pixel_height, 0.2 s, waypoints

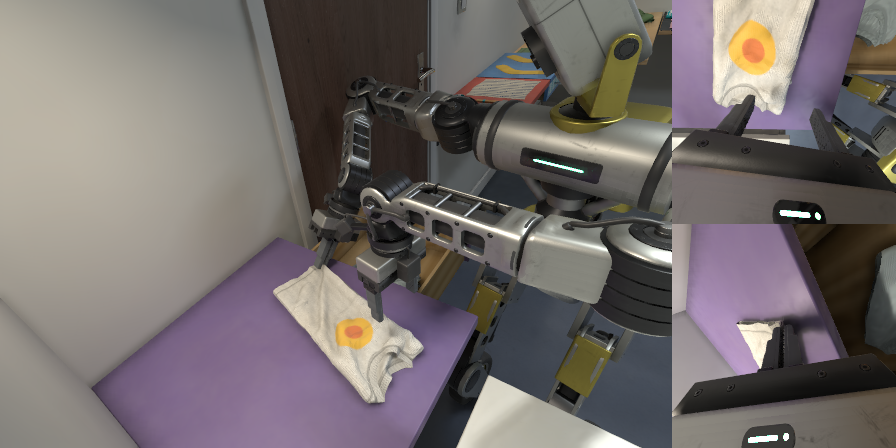R -117 556 635, -49 81 -31, 69 58 44, 3. L 32 482 436, -1 100 0, 76 1 65, 77. Base. Camera 719, -9 58 81, 99 15 0

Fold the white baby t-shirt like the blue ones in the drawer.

R320262162500500500516 L394298236500500500500 B500500500
